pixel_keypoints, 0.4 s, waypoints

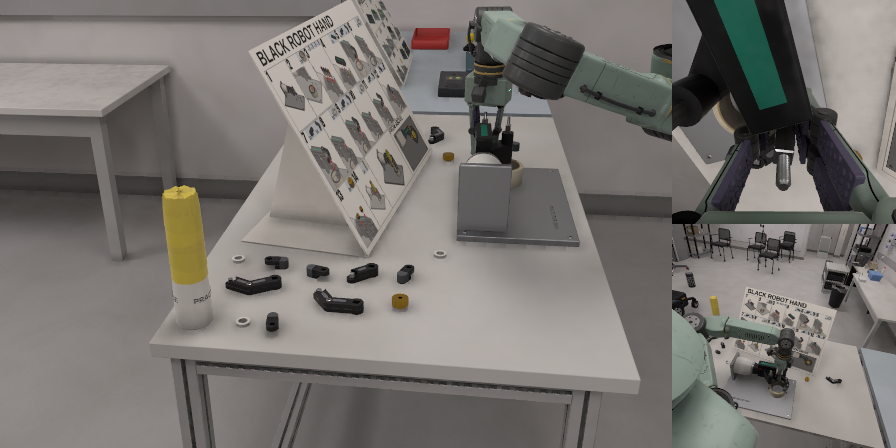R 309 -164 1545, 2 90 43, -90 -17 41, 21. Base. Camera 609, -2 -90 -43

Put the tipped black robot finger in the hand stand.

R650300502651385504641383499 B500500500
